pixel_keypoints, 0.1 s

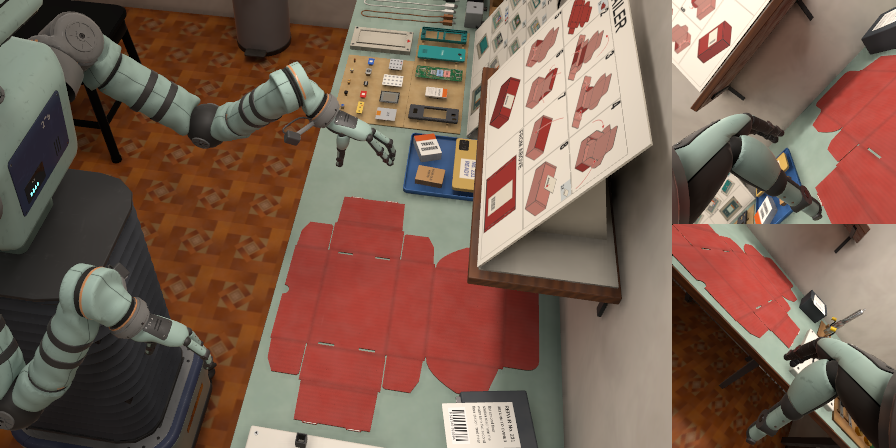R -260 216 1161, -1 64 77, 99 13 -10, 81, tips 13 -10 103, 18 89 104, 3 90 105. L 54 -120 1343, 24 66 71, -96 3 29, 81, tips 13 10 103, 18 -89 104, 3 -90 105. Base. Camera 1935, -1 -64 -76

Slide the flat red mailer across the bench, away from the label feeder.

R336650519317698517376713519 L513344510502416510552413510 B500500500
